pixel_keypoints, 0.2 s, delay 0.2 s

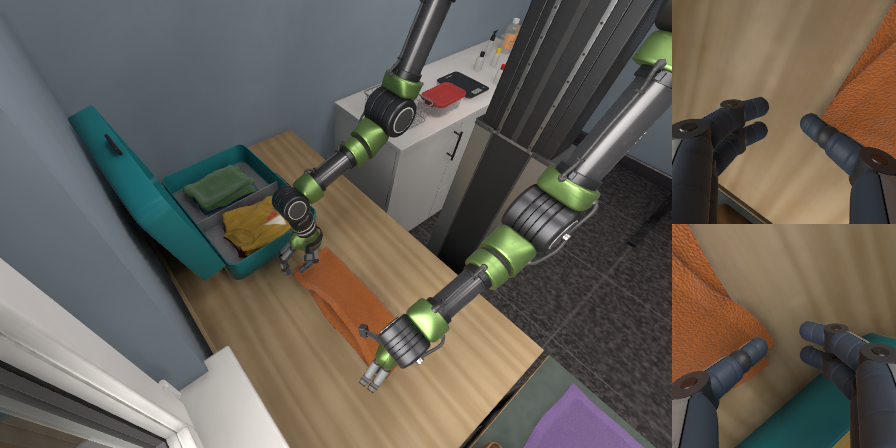R -119 128 1012, -32 76 56, -91 -9 -40, 26, tips 0 -22 146, 12 21 146, -12 21 147. L 87 360 828, -32 76 56, 48 -38 79, 26, tips 0 23 146, 12 -21 147, -12 -21 147. Base. Camera 942, 3 -64 -77

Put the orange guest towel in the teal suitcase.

R472510486466557485451556484t500499499i500500500m500500501 L560673483540709478534727483t500500499i500500500m500499499 B500500500
